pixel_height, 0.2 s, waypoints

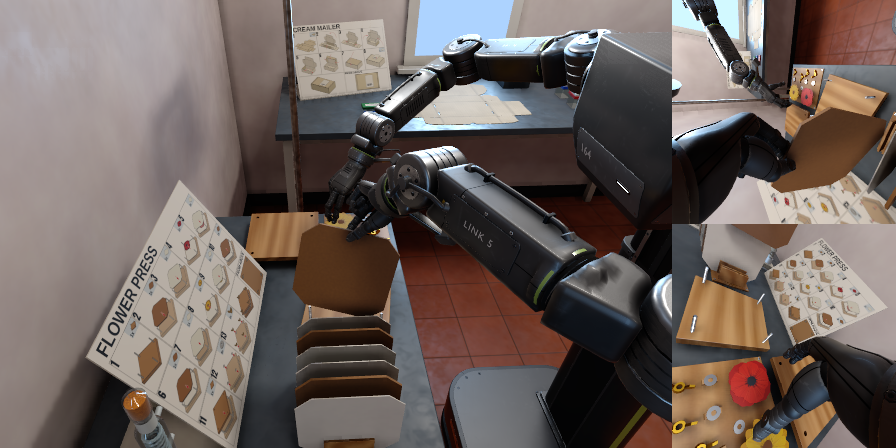R 25 620 857, 0 100 0, -74 0 -67, 81, tips 13 -11 103, 20 89 104, 5 90 105, -9 33 56, -18 32 51. L 26 437 539, -63 77 -2, -15 -15 -98, 0, tips 12 -33 104, 19 -45 105, 6 -45 105, -8 -35 48, -18 -35 43. Base. Camera 736, 0 61 79, 100 0 0

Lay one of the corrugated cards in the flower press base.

R346209116t500500500m500500500r500500500l500500500 L362237268482527520500t503481491i498510496m499509496r499499499l500500500 B500500500
